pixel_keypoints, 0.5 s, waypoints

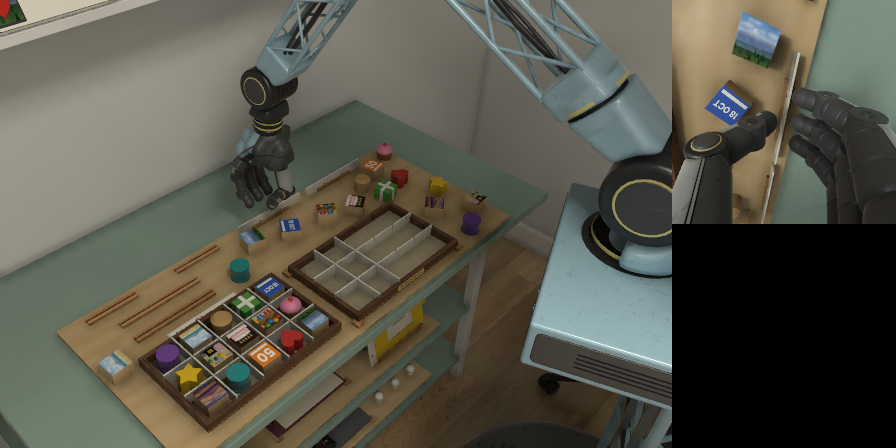R -152 -60 1502, -9 74 67, -80 -46 39, 14, tips 0 -19 176, 30 17 178, 0 18 178, -30 17 178. Base. Camera 987, 2 -78 -63

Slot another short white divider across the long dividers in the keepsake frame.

R425390506428461506420452506t500500500i500500500m500499500r500500500 B500500500
